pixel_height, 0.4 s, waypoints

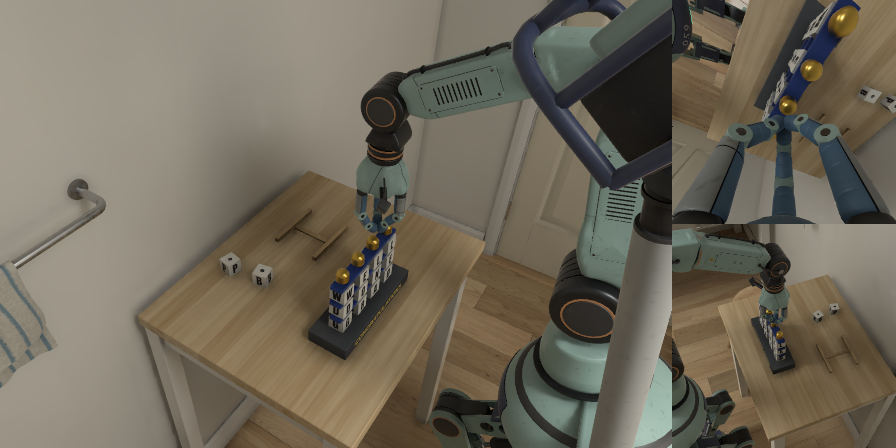R 95 677 777, 0 100 0, -84 -1 54, 0, tips 0 -7 147, 6 4 147, -6 3 148. Base. Camera 880, 2 66 75, 100 -3 0

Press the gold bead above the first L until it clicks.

R373231192500500500500t500504498i495497497m507496496 B500500500
